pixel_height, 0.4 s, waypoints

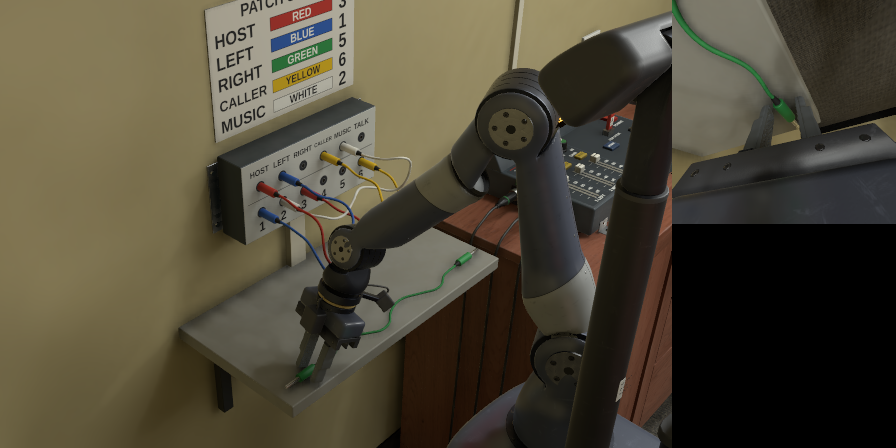R -41 937 1056, -32 93 -16, 58 6 -81, 31. Camera 953, 0 53 85, 100 0 0

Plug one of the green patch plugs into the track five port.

R310366015500500500469
